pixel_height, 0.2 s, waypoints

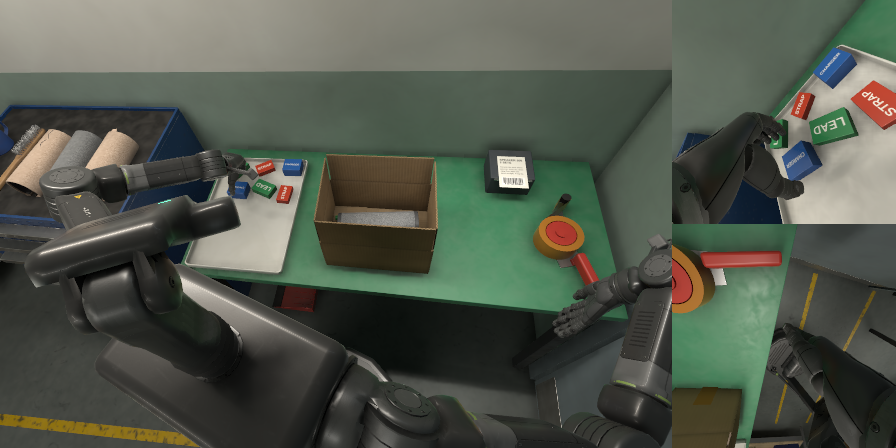R 363 791 303, -78 43 45, 27 88 -38, 27, tips 56 104 75, 26 141 100, 4 150 106, -18 145 98, -40 123 85. L -420 873 737, -24 97 3, -17 -1 -99, 76, tips 15 -1 124, 21 -92 125, 4 -92 125, -12 -93 121, -27 -94 108. Base. Camera 945, -10 84 53, 99 12 0

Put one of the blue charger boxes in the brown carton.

R547287153500500500501i500503496m500503496r500500500l500499500 L235180066501500500501t500501500i500500500m500500500r500500500l500500499 B500500500
